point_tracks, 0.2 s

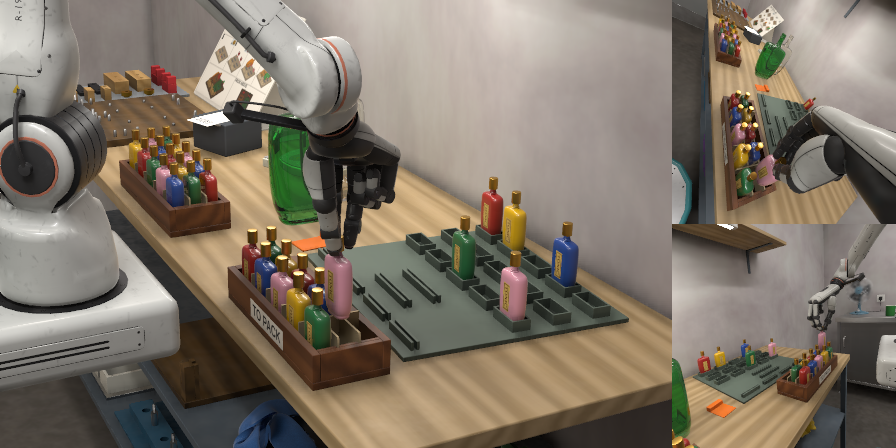R 2 18 1501, 1 92 38, 29 -37 88, 6, tips 21 54 176, 33 81 178, 9 81 177, -14 61 79, -32 60 72. Base. Camera 742, 0 -94 -35
0: (334.9, 151.7, 1.456)
1: (333.4, 240.0, 1.490)
2: (338.9, 232.8, 1.513)
3: (0.021, 0.054, 0.176)
4: (0.033, 0.081, 0.178)
5: (0.009, 0.081, 0.177)
6: (-0.014, 0.061, 0.079)
7: (-0.032, 0.060, 0.072)
base: (0.000, 0.000, 0.000)

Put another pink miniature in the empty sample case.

0: (336.3, 161.2, 1.458)
1: (334.7, 248.1, 1.496)
2: (339.5, 242.4, 1.513)
3: (0.023, 0.062, 0.173)
4: (0.032, 0.077, 0.176)
5: (0.009, 0.076, 0.175)
6: (-0.015, 0.061, 0.079)
7: (-0.031, 0.060, 0.072)
